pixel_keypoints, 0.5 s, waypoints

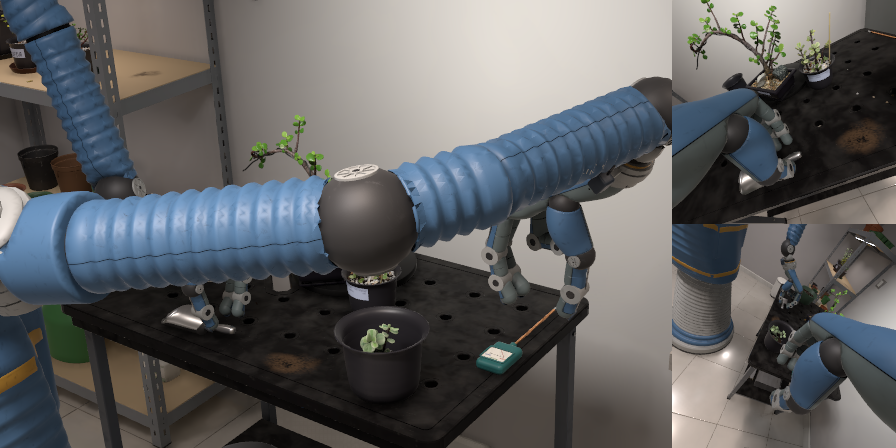R 280 94 1437, 7 92 40, -71 -24 67, 58, tips 26 33 198, 42 117 200, 11 117 199, -18 65 106. L -210 158 1909, 16 93 33, -55 36 -75, 33, tips 27 -46 198, 42 -105 199, 11 -105 199, -18 -64 106. Camera 949, -6 -91 -40

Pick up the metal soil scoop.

R703481500725612501679590499t500501500i500499500m500499500r500500500 L372563507375662506396642507t500501500i500500500m500500500r500500500
